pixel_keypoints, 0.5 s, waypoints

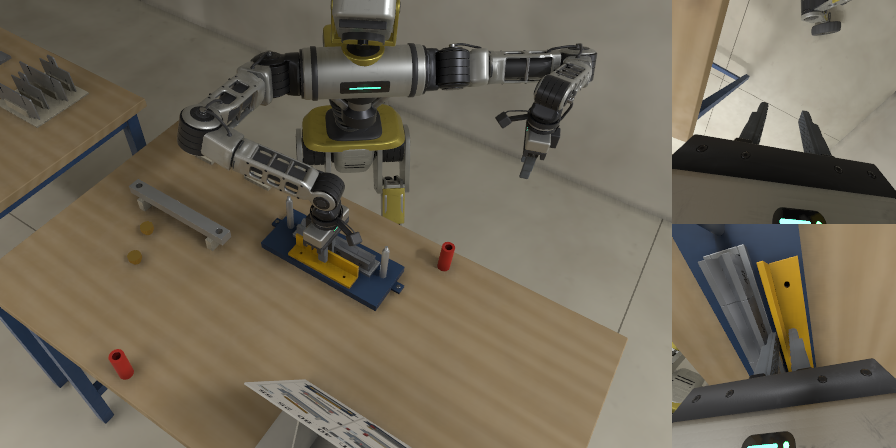R -23 66 1331, -2 63 78, -55 64 -53, 15. L 440 -136 1351, -1 64 77, 27 -74 62, 44. Base. Camera 1119, 1 -64 -77

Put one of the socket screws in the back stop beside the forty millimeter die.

R479435438 L702352500 B500500500
